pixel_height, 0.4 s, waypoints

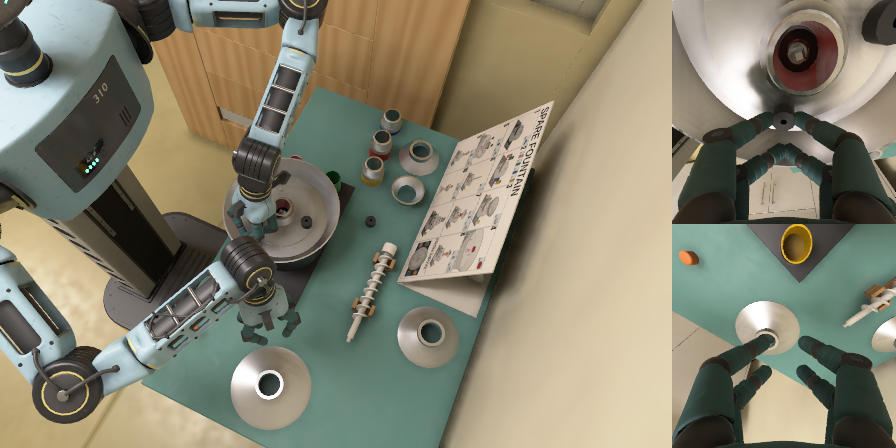R -106 972 222, 8 97 -23, 94 -1 33, 29, tips 18 -22 131, 19 23 131, -19 22 131, -19 -22 131. L -163 1002 438, -17 97 -17, 72 0 -70, 17, tips 20 16 130, 19 -17 131, -19 -4 126, -19 5 126. Base. Camera 1143, 1 91 41, 100 -1 0

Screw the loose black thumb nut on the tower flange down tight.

R271326172t500500500i500499500m500500500r500500500 L249226142500538499485t499469480i500547462m500533471r500467472 B500500500
